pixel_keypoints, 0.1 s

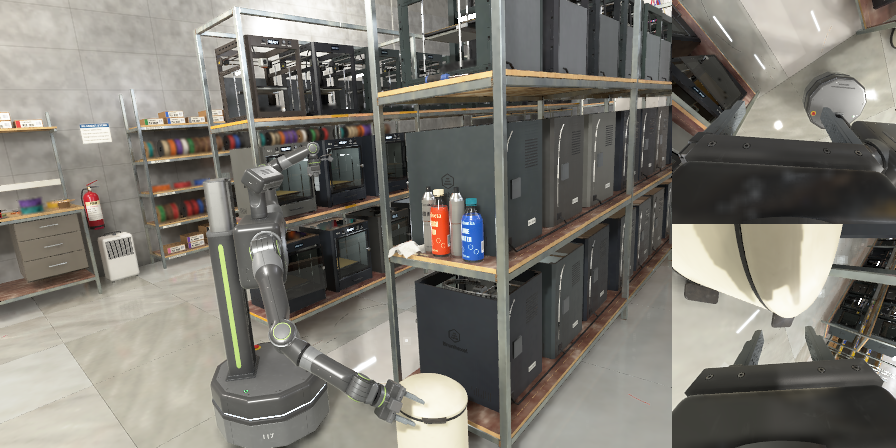R 248 585 1303, 86 46 23, 43 -89 15, 60. L -101 -199 2268, 10 97 20, 8 19 -98, 110. Camera 1250, -10 -98 -20

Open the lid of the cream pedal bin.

R546758500 L478411500481446500480442500
